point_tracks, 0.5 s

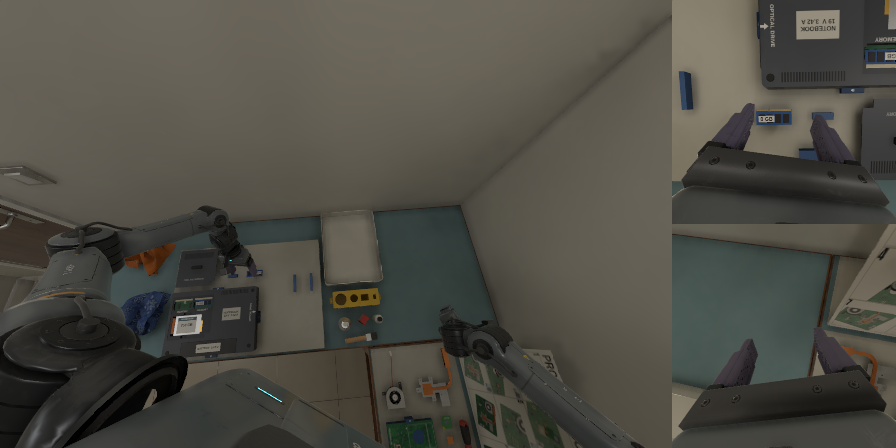R 400 328 771, 43 16 89, 42 84 -35, 80. L -368 189 908, 4 71 70, -99 -6 12, 80. Base. Head 25 68. Camera 1015, 0 -38 -93
0: (454.7, 329.0, 0.664)
1: (444.6, 305.7, 0.788)
2: (462.4, 334.8, 0.753)
10: (232.0, 251.7, 0.823)
11: (230.9, 269.3, 0.913)
12: (254.5, 271.5, 0.902)
base: (0.000, 0.000, 0.000)
head: (0.437, 1.186)

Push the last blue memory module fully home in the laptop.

0: (454.7, 329.2, 0.664)
1: (444.5, 305.8, 0.788)
2: (462.3, 335.0, 0.753)
10: (241.4, 250.3, 0.860)
11: (238.1, 271.0, 0.937)
12: (262.5, 269.0, 0.940)
